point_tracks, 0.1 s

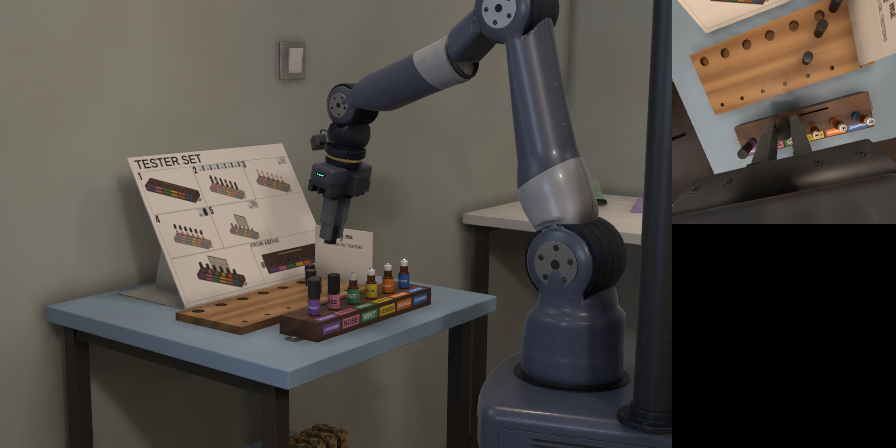R -7 13 1676, -16 94 29, 63 -12 76, 20. Base. Camera 1240, 0 -99 -16
0: (342.2, 163.4, 1.642)
1: (323.4, 231.8, 1.661)
2: (338.0, 228.8, 1.692)
base: (0.000, 0.000, 0.000)

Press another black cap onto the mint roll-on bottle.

0: (360.4, 169.3, 1.616)
1: (345.2, 238.1, 1.642)
2: (352.5, 236.5, 1.657)
base: (0.000, 0.000, -0.001)
